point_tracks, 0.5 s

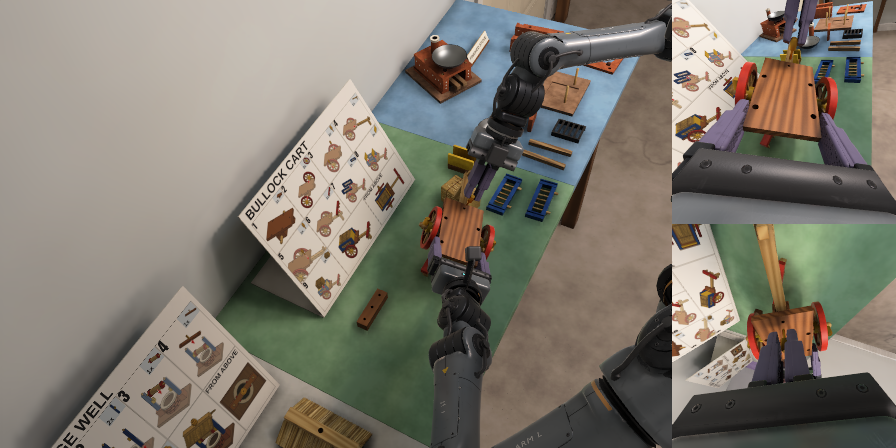R 274 -64 1346, -33 84 42, 94 33 8, 10. L 236 57 1309, 10 -51 86, 94 33 8, 84. Base. Camera 1234, -12 -60 -79
0: (498.8, 136.8, 1.295)
1: (465.7, 188.3, 1.345)
2: (479.5, 193.2, 1.347)
10: (460.0, 289.1, 1.206)
11: (481.4, 261.2, 1.313)
12: (431.7, 243.9, 1.305)
base: (0.000, 0.000, 0.000)

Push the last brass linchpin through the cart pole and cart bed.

0: (495.1, 141.1, 1.310)
1: (465.1, 193.1, 1.358)
2: (474.3, 196.4, 1.360)
10: (459.9, 289.2, 1.206)
11: (478.9, 260.1, 1.312)
12: (434.0, 244.5, 1.305)
